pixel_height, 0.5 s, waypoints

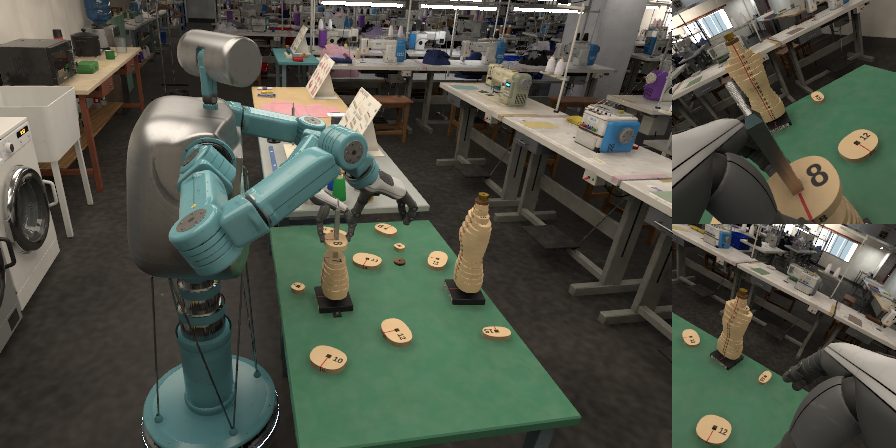R 111 443 898, -6 95 30, 98 0 20, 96, tips 15 -11 123, 21 103 125, 4 104 125. L 26 650 1181, 5 95 -30, -98 0 -19, 56, tips 15 -12 124, 21 -83 125, 4 -82 125. Base. Camera 866, 2 46 89, 100 -4 0

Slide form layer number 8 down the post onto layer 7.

R378217422t500499500i500502499m500500500 L333248176500500500485t503466492i499522496m500512497 B500499500
